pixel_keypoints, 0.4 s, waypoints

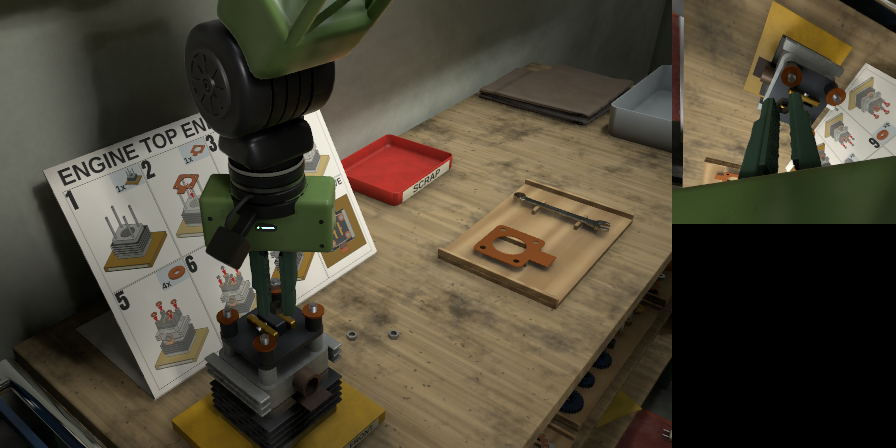R -56 85 640, 1 84 54, -100 -3 6, 12. Base. Camera 614, -1 -84 -54

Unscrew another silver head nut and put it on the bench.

R496431577505589562490578575 B500500500
